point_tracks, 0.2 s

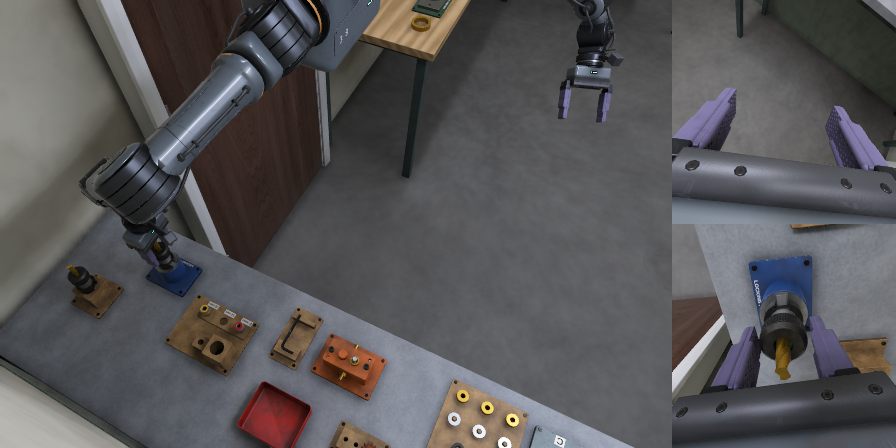R -430 66 1220, 3 55 83, -38 78 -50, 52. L 646 -283 1313, -8 99 15, -100 -7 -7, 94. Base. Camera 2018, -3 -55 -83
0: (141.3, 222.8, 1.120)
1: (166.7, 238.2, 1.238)
2: (150.2, 262.1, 1.202)
10: (588.2, 67.8, 1.295)
11: (560.0, 113.1, 1.310)
12: (601.8, 116.9, 1.317)
base: (0.000, 0.000, 0.000)

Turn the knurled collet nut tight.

0: (141.3, 222.9, 1.120)
1: (162.1, 244.7, 1.228)
2: (154.9, 255.4, 1.212)
10: (588.1, 67.9, 1.295)
11: (560.0, 113.2, 1.310)
12: (601.8, 117.0, 1.317)
